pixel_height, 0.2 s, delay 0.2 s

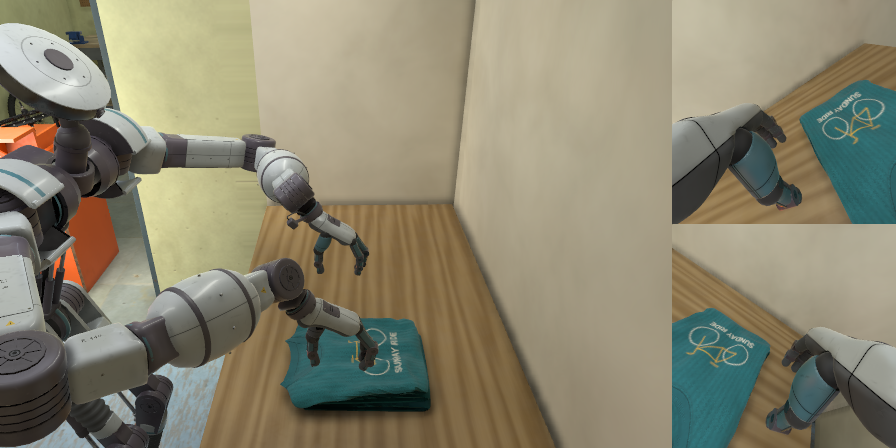R -4 791 835, 1 100 1, 100 -1 0, 83, tips 21 6 153, 30 110 155, 5 110 154. L -2 794 1192, 0 100 0, -100 0 0, 83, tips 21 -7 153, 30 -109 155, 6 -110 155. Base. Camera 994, -1 48 88, 100 1 0

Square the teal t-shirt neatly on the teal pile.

R322362221500500501511t500496500i500504500m500505500 L326255216500500501511t500504500i500496500m500495500 B500500500
